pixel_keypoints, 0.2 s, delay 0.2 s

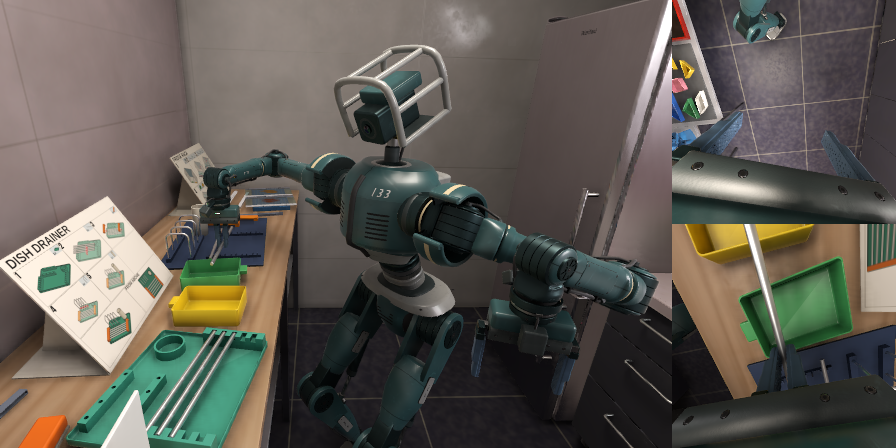R -356 60 1176, -2 93 35, -100 0 -7, 9. L 288 243 601, -3 93 36, 96 13 -26, 110. Base. Camera 604, 3 -93 -35

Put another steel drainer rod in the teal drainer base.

R382490416389548418383548419 L693630500 B500500500
